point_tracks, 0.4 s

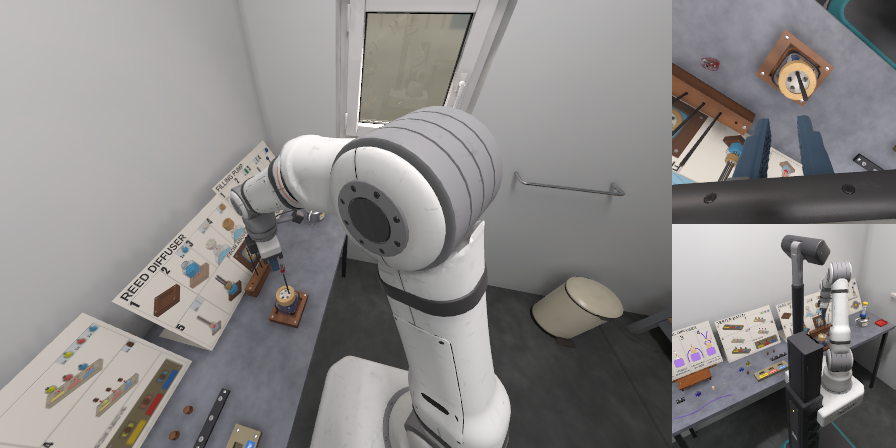R -173 106 620, -1 71 71, 46 63 -63, 23. Base. Camera 766, 0 -71 -71
0: (262.9, 231.8, 0.535)
1: (270.4, 255.8, 0.634)
2: (274.7, 267.2, 0.606)
base: (0.000, 0.000, 0.000)

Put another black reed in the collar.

0: (240.0, 216.5, 0.576)
1: (250.3, 241.2, 0.674)
2: (253.6, 251.5, 0.647)
